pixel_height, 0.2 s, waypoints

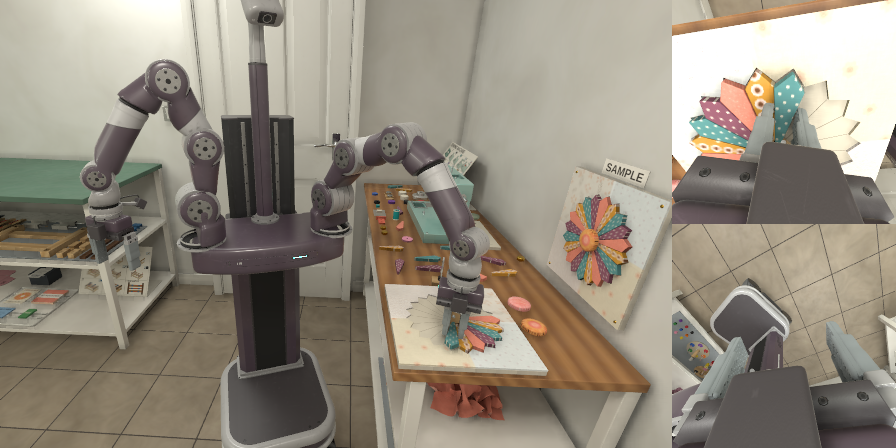R -546 448 797, 0 100 0, -96 0 29, 94. L 294 538 672, 0 100 0, -94 0 34, 25. Base. Camera 576, 1 38 92, 100 -3 0

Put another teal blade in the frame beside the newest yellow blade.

R117260128500500500500 L452329037500500500516 B500500500
